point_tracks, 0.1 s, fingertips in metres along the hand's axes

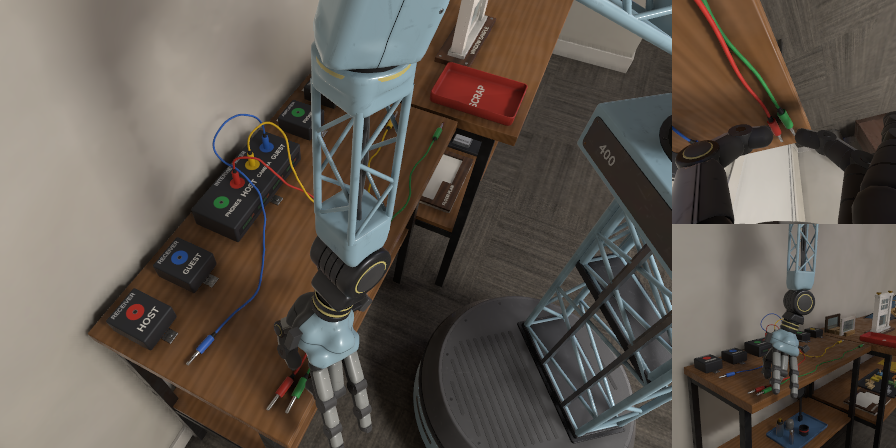R -57 255 824, -27 76 59, 62 61 -50, 26, tips 0 -26 158, 30 124 157, 0 24 160, -30 125 157. Base. Camera 856, 0 -59 -81
0: (319.3, 330.6, 0.752)
1: (293.2, 365.2, 0.835)
2: (309.2, 386.4, 0.812)
3 thumb: (0.000, -0.026, 0.158)
4 index: (0.030, 0.124, 0.157)
5 middle: (0.000, 0.024, 0.160)
6 ring: (-0.030, 0.125, 0.157)
base: (0.000, 0.000, 0.000)

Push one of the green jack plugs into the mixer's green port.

0: (319.3, 332.3, 0.757)
1: (293.5, 366.7, 0.840)
2: (309.2, 387.5, 0.817)
3 thumb: (0.000, -0.025, 0.158)
6 ring: (-0.030, 0.124, 0.157)
